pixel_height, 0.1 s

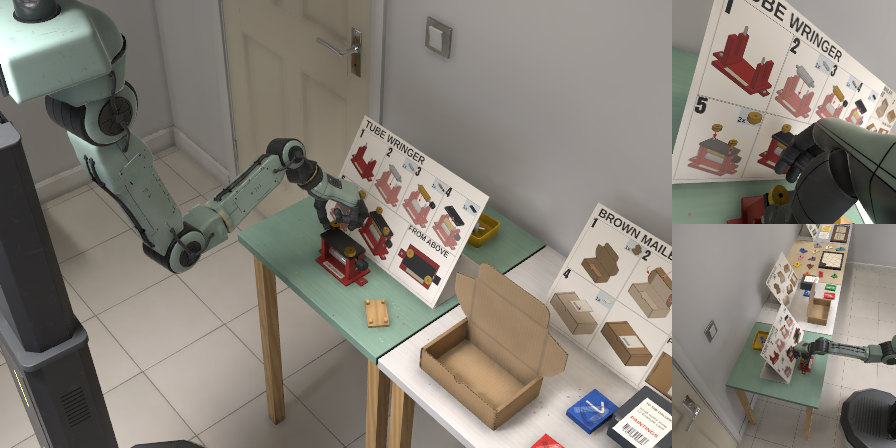R 4 1374 1565, 0 100 0, 100 0 9, 39, tips 19 26 148, 31 84 149, 8 84 149, -13 48 79. Base. Camera 1479, 0 66 75, 100 0 0

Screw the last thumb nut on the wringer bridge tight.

R342219105500497500490t500502500i500501500m500499500r500500500
